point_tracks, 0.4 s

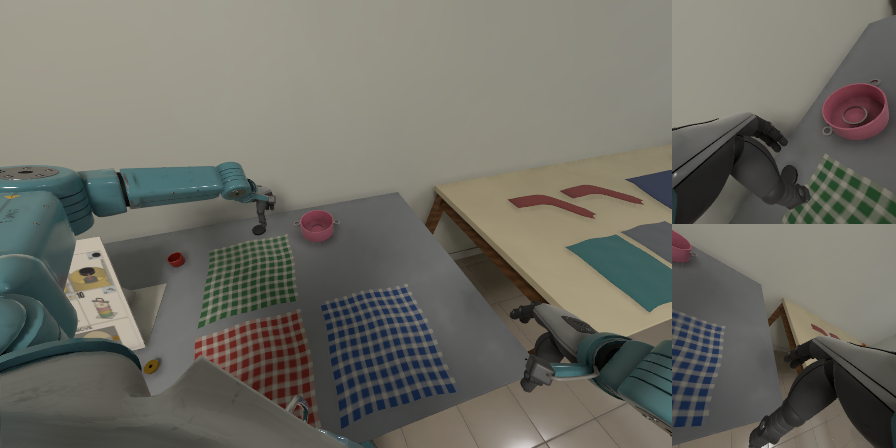R 325 212 388, 0 72 70, 42 -63 65, 96, tips 15 -12 123, 21 106 124, 4 106 125. L -225 -31 732, 0 72 69, -3 69 -72, 65, tips 15 -7 124, 21 -87 125, 4 -87 125. Base. Head 25 44. Camera 631, 0 -72 -70
0: (573.2, 315.6, 0.305)
1: (527.1, 382.2, 0.350)
2: (518.3, 315.3, 0.426)
3: (0.015, -0.012, 0.123)
4: (0.021, 0.106, 0.124)
5: (0.004, 0.106, 0.125)
10: (257.6, 182.5, 0.649)
11: (262.8, 222.6, 0.701)
12: (269.3, 205.3, 0.763)
13: (0.015, -0.007, 0.124)
14: (0.021, -0.087, 0.125)
15: (0.004, -0.087, 0.125)
base: (0.000, 0.000, 0.000)
head: (0.435, 0.769)

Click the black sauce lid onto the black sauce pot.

0: (573.1, 315.6, 0.305)
1: (527.0, 382.1, 0.351)
2: (518.3, 315.3, 0.426)
10: (248.2, 187.5, 0.713)
11: (254.9, 223.8, 0.766)
12: (259.4, 207.8, 0.827)
14: (0.021, -0.086, 0.125)
base: (0.000, 0.000, 0.001)
